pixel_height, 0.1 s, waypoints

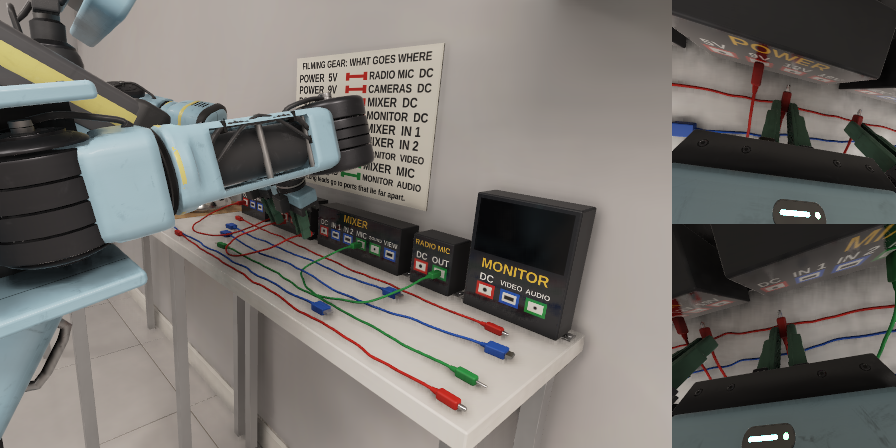R -62 262 925, 21 92 33, 65 12 -75, 11. L -138 259 1024, 36 92 18, 66 -11 -75, 11. Base. Camera 309, 1 25 97, 100 -5 0

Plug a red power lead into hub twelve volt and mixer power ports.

R305229049499500500489 L277217051500499500489 B500500500
